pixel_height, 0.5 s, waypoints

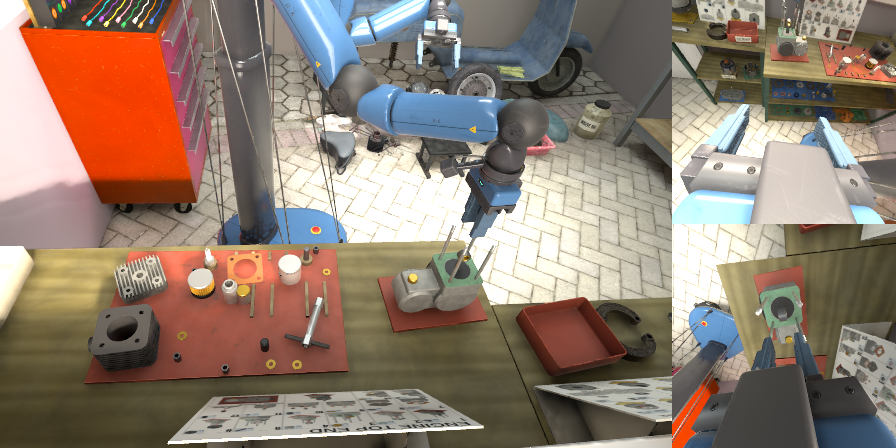R 312 540 532, 1 100 0, 18 0 -98, 30. L 330 496 1117, -3 54 -84, -100 0 4, 94. Base. Camera 803, 6 72 69, 100 -8 0

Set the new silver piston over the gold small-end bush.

R417229245497488498535 L436064307
